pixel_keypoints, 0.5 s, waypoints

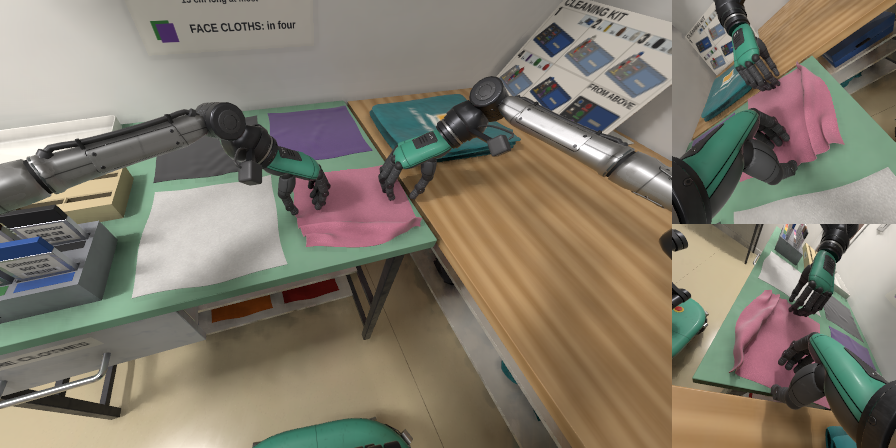R 143 -65 573, -7 68 73, -100 -1 -8, 32, tips 15 23 124, 21 70 125, 4 70 126, -12 71 121, -28 73 109. L -61 -37 542, 1 66 75, -92 29 -25, 32, tips 15 -23 124, 21 -71 125, 4 -70 125, -12 -71 122, -28 -73 109. Base. Head -10 38. Camera 1217, 4 -64 -77

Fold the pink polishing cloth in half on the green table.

R581384515577458513551457512t500500500i500500500m500501500l500500500 L462402513456482510482470512t500499500i500501501m501499500r499500500l500500500 E499500
